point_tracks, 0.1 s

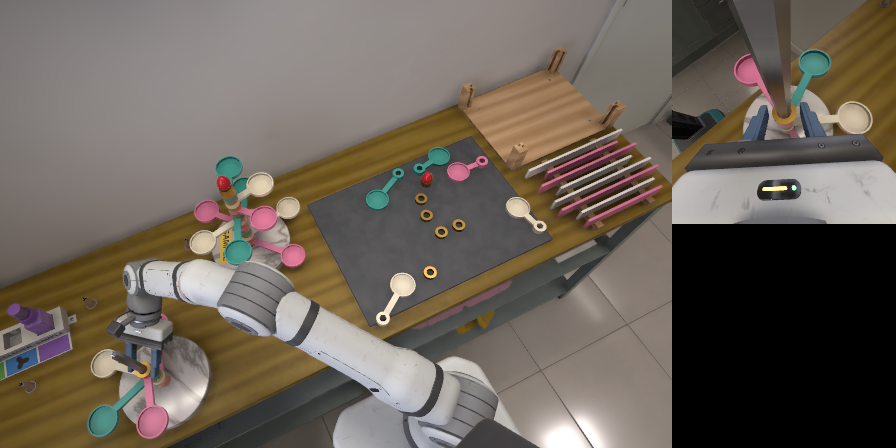R -429 322 1042, -13 95 29, -97 -18 15, 45. Base. Camera 1193, -5 -48 -87
0: (143.2, 319.7, 1.007)
1: (155.9, 370.8, 1.037)
2: (129.4, 364.0, 1.047)
base: (0.000, 0.000, 0.000)

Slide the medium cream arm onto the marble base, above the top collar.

0: (144.2, 312.5, 1.005)
1: (156.9, 363.9, 1.035)
2: (130.2, 357.2, 1.045)
